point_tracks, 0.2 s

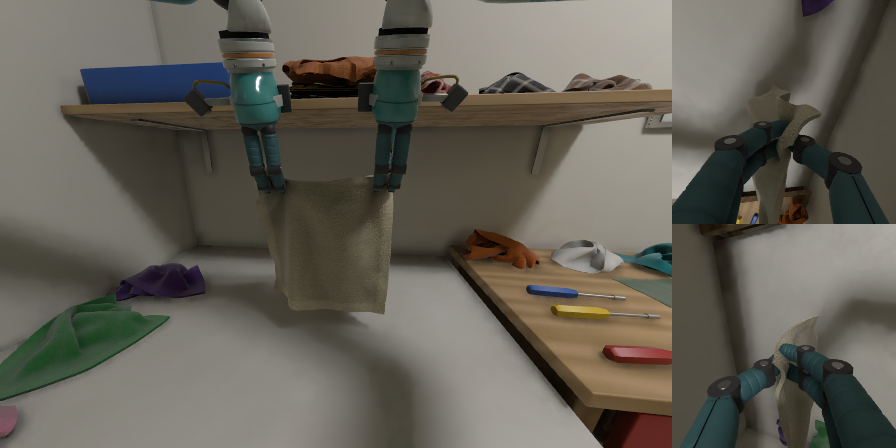R 77 -67 353, 2 80 61, -9 61 -79, 0, tips 0 -6 145, 12 3 147, -12 4 147. L -99 -65 356, 2 80 59, -13 -59 80, 0, tips 0 7 145, 12 -3 146, -12 -6 147. Base. Head 3 17. Camera 1085, 0 -96 -30
0: (394.2, 93.1, 0.280)
1: (383.2, 177.6, 0.361)
2: (384.3, 183.4, 0.345)
3: (0.000, -0.006, 0.145)
4: (0.012, 0.003, 0.147)
5: (-0.012, 0.004, 0.147)
10: (255.8, 95.7, 0.285)
11: (273.4, 179.2, 0.364)
12: (272.2, 184.7, 0.348)
13: (0.000, 0.007, 0.145)
14: (0.012, -0.003, 0.146)
15: (-0.012, -0.006, 0.147)
base: (0.000, 0.000, 0.000)
head: (0.052, 0.300)

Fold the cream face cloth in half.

0: (390.8, 105.8, 0.302)
1: (381.2, 181.1, 0.387)
2: (382.1, 187.1, 0.371)
3: (0.000, 0.026, 0.123)
4: (0.012, -0.025, 0.130)
5: (-0.012, -0.022, 0.130)
10: (262.1, 108.0, 0.307)
11: (278.0, 182.5, 0.390)
12: (277.2, 188.4, 0.374)
13: (0.000, -0.027, 0.122)
14: (0.012, 0.023, 0.130)
15: (-0.012, 0.021, 0.131)
head: (0.054, 0.301)
